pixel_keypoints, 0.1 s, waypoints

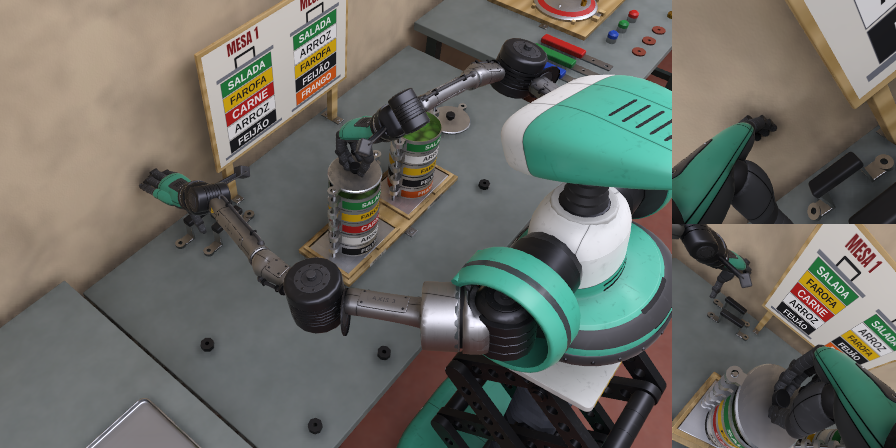R 36 -117 1345, -1 64 77, -76 -50 41, 17, tips 16 28 125, 21 60 126, 4 60 125, -13 54 122, -28 56 110. L -343 -39 1458, -21 48 85, 68 70 -22, 96, tips 15 31 112, 21 -123 112, 4 -125 113, -12 -125 110, -30 -120 89. Base. Camera 1201, 0 -65 -76

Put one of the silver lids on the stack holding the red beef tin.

R518348505520418507512411502t502513497i499492497m500496498r500501500 L343425501360498500327444502t501500499i500500500m497494497r496490493l500500500 B500500500
